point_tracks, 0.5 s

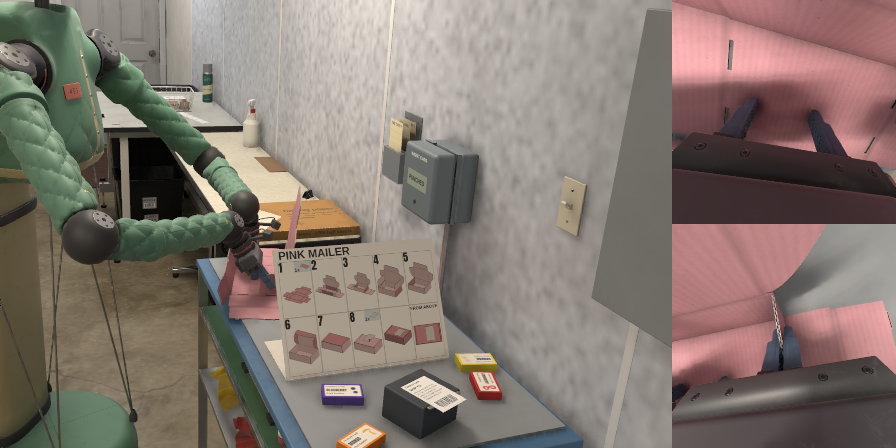R -185 170 2071, 53 79 31, 7 33 -94, 2. L -246 142 2215, 11 94 33, 7 33 -94, 70. Base. Camera 893, 6 -94 -33
0: (245.4, 250.2, 2.034)
1: (269.7, 281.3, 2.082)
2: (269.6, 284.5, 2.061)
10: (248.0, 232.8, 2.175)
11: (253.4, 275.5, 2.172)
12: (254.4, 264.0, 2.257)
base: (0.000, 0.000, 0.000)

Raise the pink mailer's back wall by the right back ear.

0: (249.0, 254.0, 2.038)
1: (266.6, 288.2, 2.089)
2: (266.4, 291.8, 2.065)
10: (248.0, 235.0, 2.177)
11: (253.5, 277.6, 2.175)
12: (254.3, 266.1, 2.259)
